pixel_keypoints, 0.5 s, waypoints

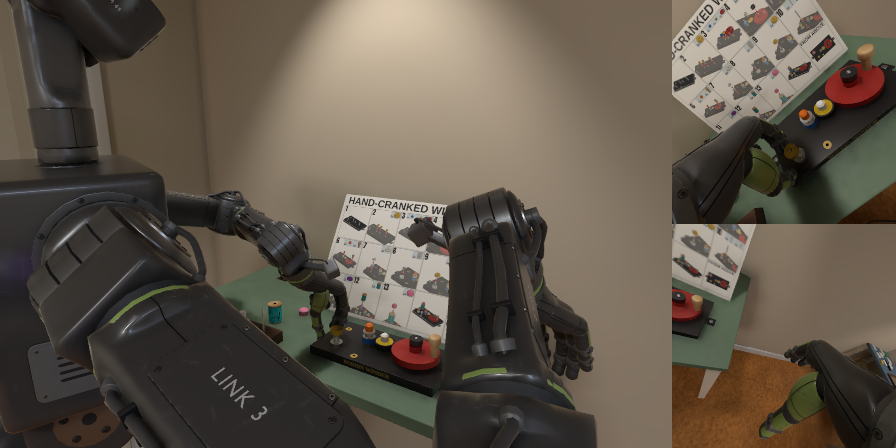R 216 178 500, 0 97 24, 84 -13 52, 96, tips 15 -12 123, 21 106 124, 4 106 125, -13 107 122, -28 104 102. L -15 207 852, 1 97 24, -66 19 -73, 29, tips 14 -26 124, 23 -72 126, 6 -68 125, -9 -40 66, -21 -39 60. Base. Camera 1264, -1 -97 -24

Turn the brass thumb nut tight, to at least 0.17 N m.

R694583497651751497712704497t500500500i500500500r500500500l500500500 L509570499501660501516648496t500500500i500504499m500501500r500500500l500500500 B500500500
